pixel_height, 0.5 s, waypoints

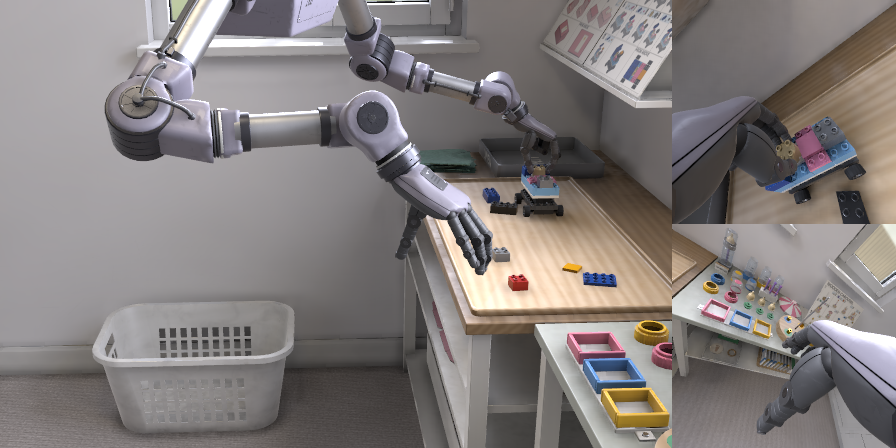R 146 477 1192, 0 100 0, 95 0 -30, 96, tips 15 -12 123, 26 105 124, 5 106 125, -16 106 122, -40 102 103. L 494 622 2128, 2 100 -2, -100 2 -6, 23, tips 14 -27 124, 22 -65 125, 5 -65 124, -12 -43 56, -28 -40 51. Base. Camera 732, 0 34 94, 100 1 0

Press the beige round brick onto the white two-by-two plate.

R440255254500500500500t500500500 L538167110500500500485t506462482i498520493m500517493r500500500l500500500 B500501500
